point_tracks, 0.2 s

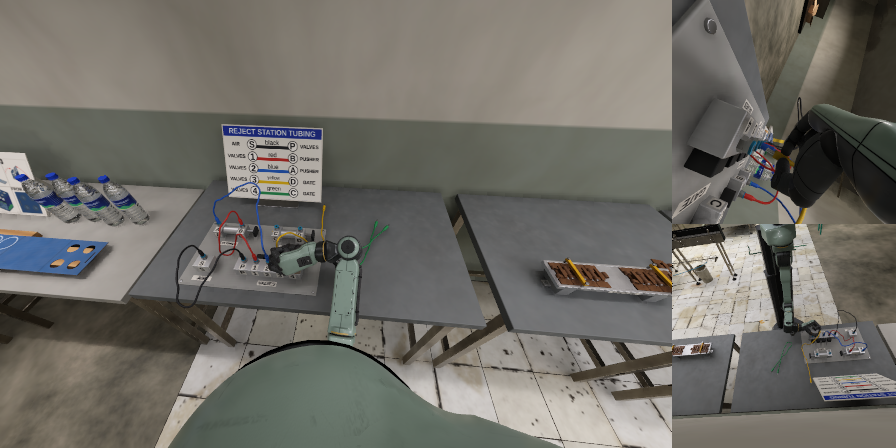R -203 96 758, -73 -26 63, -66 53 -54, 0, tips 24 42 128, 25 66 131, 8 54 75, -14 52 67. Base. Head -15 48. Camera 737, 0 -67 -74
0: (297.1, 264.7, 0.682)
1: (277.5, 249.5, 0.764)
2: (272.8, 253.0, 0.753)
3: (0.024, 0.042, 0.128)
4: (0.025, 0.066, 0.131)
5: (0.008, 0.054, 0.075)
6: (-0.014, 0.052, 0.067)
base: (0.000, 0.000, 0.000)
head: (-0.258, 0.836)

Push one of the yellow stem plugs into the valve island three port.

0: (296.0, 263.8, 0.682)
1: (276.8, 249.7, 0.766)
2: (272.2, 253.4, 0.756)
3: (0.025, 0.051, 0.124)
4: (0.027, 0.055, 0.124)
5: (0.008, 0.054, 0.074)
6: (-0.014, 0.053, 0.067)
